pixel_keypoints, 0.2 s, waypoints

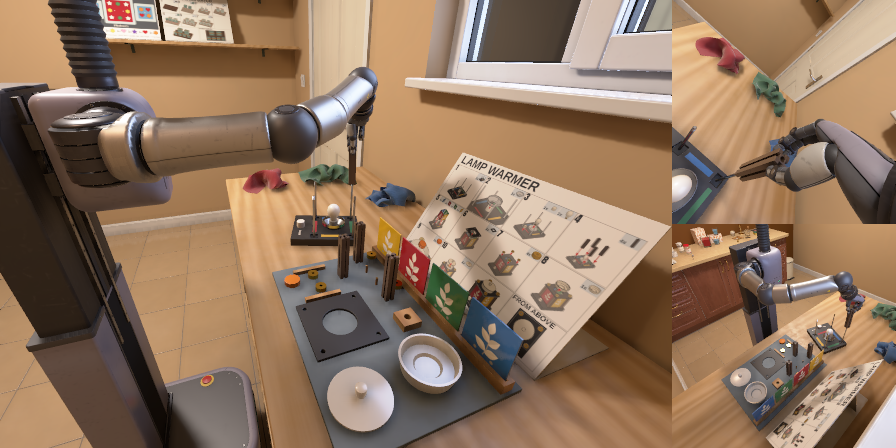R 46 -210 861, -2 87 49, 2 -49 87, 15, tips 11 26 104, 19 53 105, 5 54 105, -9 36 47. Base. Camera 458, 2 -88 -47

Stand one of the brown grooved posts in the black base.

R517326506515394513515391498t501514495i500493498m500493497r500499501 B500500500
